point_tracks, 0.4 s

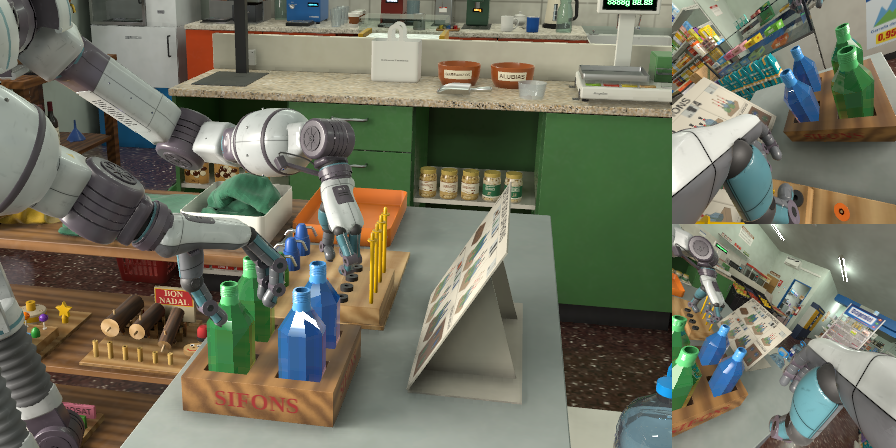R -131 108 1216, 29 86 42, 87 -42 25, 49, tips 22 23 153, 30 93 154, 6 93 154. L 3 84 1704, -3 92 39, -41 -37 84, 25, tips 24 -27 133, 25 -91 135, 8 -54 93. Camera 743, 1 -95 -32
0: (210.0, 226.2, 1.166)
1: (217.5, 312.0, 1.207)
2: (262.7, 289.9, 1.225)
3: (0.022, 0.023, 0.153)
4: (0.030, 0.093, 0.154)
5: (0.006, 0.093, 0.154)
10: (339.0, 208.8, 1.657)
11: (332.1, 261.5, 1.722)
12: (341.5, 271.0, 1.685)
13: (0.024, -0.027, 0.133)
14: (0.025, -0.091, 0.135)
15: (0.008, -0.054, 0.093)

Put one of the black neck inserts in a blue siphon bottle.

0: (210.0, 226.0, 1.166)
1: (217.4, 311.9, 1.207)
2: (262.8, 289.7, 1.225)
10: (344.9, 228.7, 1.693)
11: (338.2, 279.1, 1.759)
12: (345.8, 288.6, 1.725)
13: (0.024, -0.029, 0.133)
14: (0.025, -0.087, 0.135)
